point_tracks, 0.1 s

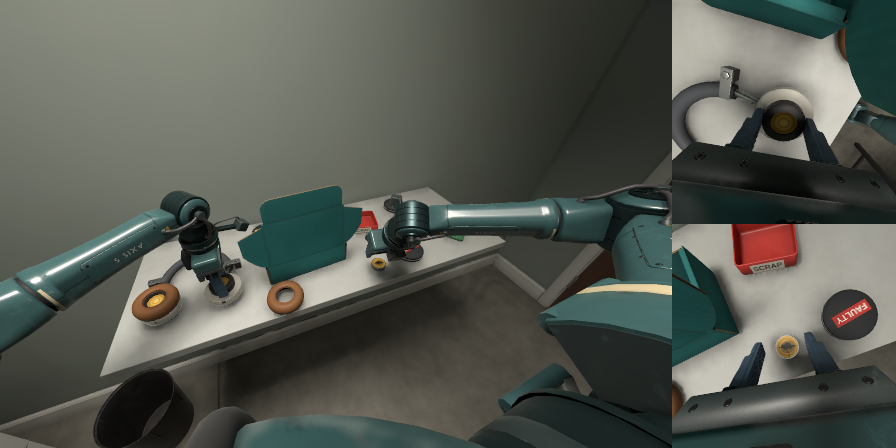R 119 73 623, -10 38 92, 98 -12 15, 56. L -274 138 558, 1 79 61, 43 55 -71, 55. Base. Head -23 38. Camera 499, 0 -79 -61
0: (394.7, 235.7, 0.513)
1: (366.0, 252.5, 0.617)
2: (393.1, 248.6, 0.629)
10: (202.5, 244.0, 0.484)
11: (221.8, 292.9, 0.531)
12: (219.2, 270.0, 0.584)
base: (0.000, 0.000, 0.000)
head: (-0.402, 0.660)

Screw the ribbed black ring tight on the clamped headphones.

0: (394.6, 235.8, 0.513)
1: (366.0, 252.5, 0.617)
2: (393.1, 248.6, 0.629)
10: (202.4, 244.1, 0.484)
11: (222.0, 294.6, 0.527)
12: (218.9, 268.7, 0.588)
